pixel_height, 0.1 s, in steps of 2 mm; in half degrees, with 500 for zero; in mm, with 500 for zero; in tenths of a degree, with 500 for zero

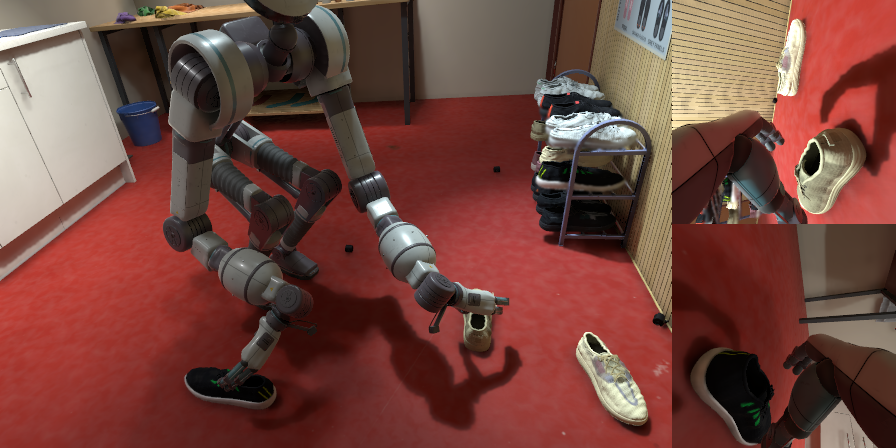R -382 980 918, -70 67 24, -33 0 -95, 108, tips 21 -6 153, 30 122 155, 5 122 154. L 320 977 1084, 18 67 72, -97 0 24, 108, tips 22 6 154, 30 -122 155, 6 -122 154. Base. Camera 1109, -6 51 86, 99 11 0

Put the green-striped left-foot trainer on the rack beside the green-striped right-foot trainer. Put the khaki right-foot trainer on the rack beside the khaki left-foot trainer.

R244374044500499500493t500505500i500495500m500495500 L478313046500500500494t500496500i500505500m500505500
